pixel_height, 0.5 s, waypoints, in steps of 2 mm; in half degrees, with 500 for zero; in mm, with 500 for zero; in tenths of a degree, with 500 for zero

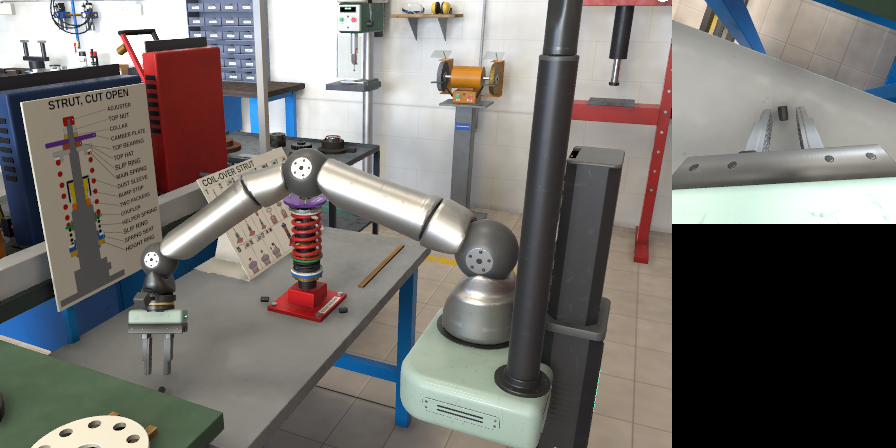R -372 702 1075, 0 91 -42, -100 0 0, 29. Base. Camera 1483, 0 34 94, 100 1 0

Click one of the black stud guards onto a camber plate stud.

R160385369500498500500 B500500500
